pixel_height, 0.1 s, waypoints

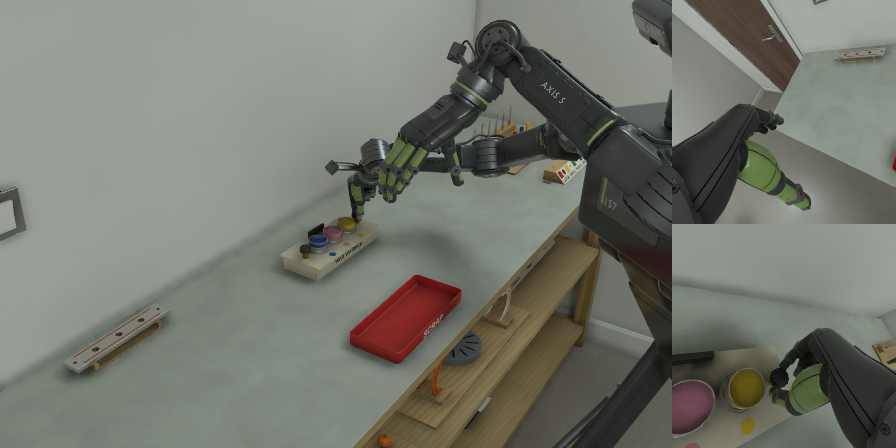R 56 813 1638, 0 100 2, -23 -2 97, 14, tips 15 27 124, 15 67 125, 7 44 74, -9 40 66, -21 39 59. L 129 436 973, 0 100 0, 95 0 31, 96, tips 15 12 123, 21 -106 124, 4 -106 125, -13 -107 122, -28 -104 102. Base. Camera 885, 0 46 89, 100 0 0

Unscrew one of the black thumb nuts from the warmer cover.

R357211073499447499486t501511497i502488497m500500498r500500498l500500497 L423181451500500500500 B500500500
